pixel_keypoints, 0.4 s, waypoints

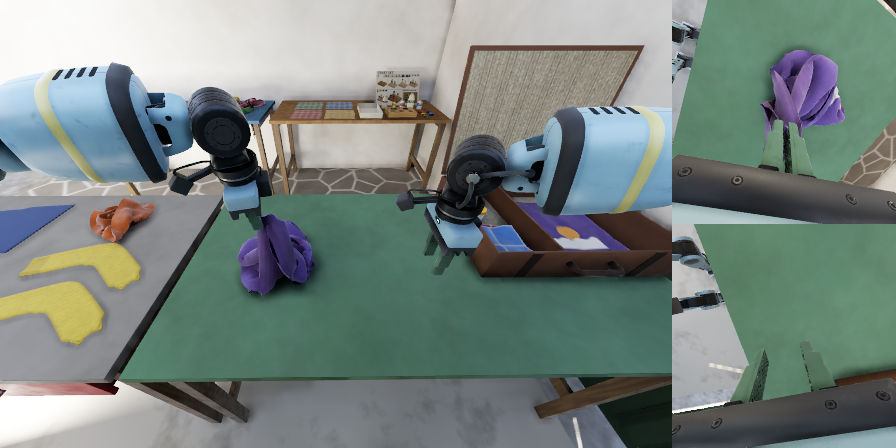R 200 73 458, -1 76 66, -1 -66 76, 40. L -163 -5 464, -2 64 77, -25 -75 61, 5. Base. Head 0 41. Camera 1379, 0 -75 -66

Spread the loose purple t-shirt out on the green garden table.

R616483499 L401392394423463426420474435 B500500500 E500500
